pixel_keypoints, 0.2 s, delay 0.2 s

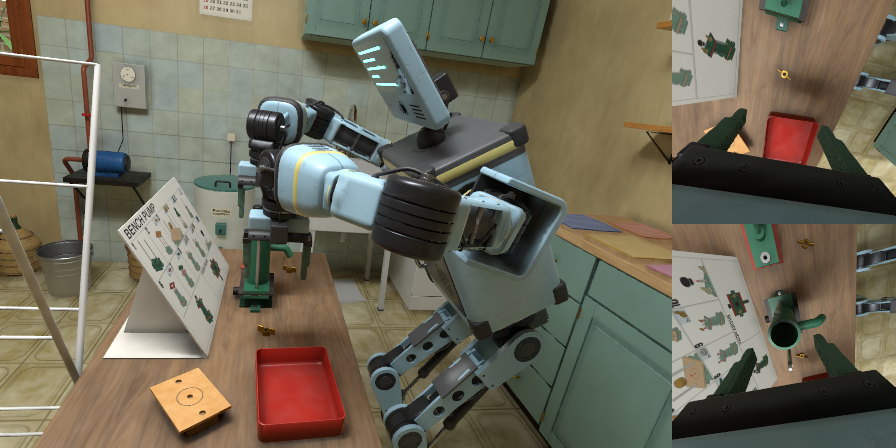R -182 -25 973, -12 94 32, 98 6 17, 80. L -120 95 798, -11 94 33, 98 6 17, 100. Base. Camera 537, 11 -94 -32

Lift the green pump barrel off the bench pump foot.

R427430511 L443484500468571499411568501 B500500500
